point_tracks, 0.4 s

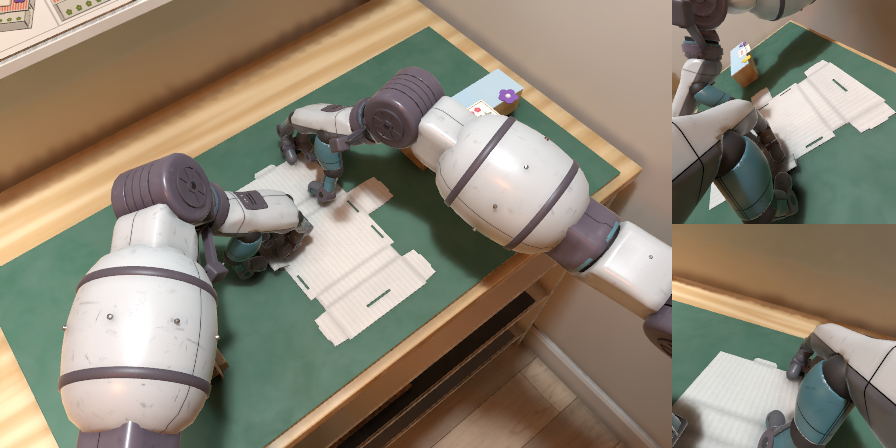R -55 -81 966, -28 66 70, -58 -69 42, 34, tips 30 17 133, 25 89 135, 9 54 93. L -96 52 876, -3 57 82, -79 49 -37, 7, tips 24 -38 133, 26 -78 134, 8 -54 91. Base. Camera 1579, -2 -54 -84
0: (320.5, 116.1, 0.882)
1: (310.8, 184.7, 0.954)
2: (292.4, 163.0, 0.977)
3: (0.030, 0.017, 0.133)
4: (0.025, 0.089, 0.135)
5: (0.009, 0.054, 0.093)
10: (264.7, 210.6, 0.777)
11: (262.6, 262.9, 0.871)
12: (277.9, 253.4, 0.881)
13: (0.024, -0.038, 0.133)
14: (0.026, -0.078, 0.134)
15: (0.008, -0.054, 0.091)
base: (0.000, 0.000, 0.000)

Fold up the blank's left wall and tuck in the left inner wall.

0: (320.7, 122.0, 0.891)
1: (312.1, 190.3, 0.963)
2: (292.5, 167.2, 0.987)
3: (0.028, 0.014, 0.133)
4: (0.024, 0.091, 0.137)
10: (266.1, 209.2, 0.780)
11: (262.9, 261.6, 0.873)
12: (276.4, 253.7, 0.882)
13: (0.024, -0.041, 0.132)
14: (0.026, -0.075, 0.134)
15: (0.008, -0.054, 0.088)
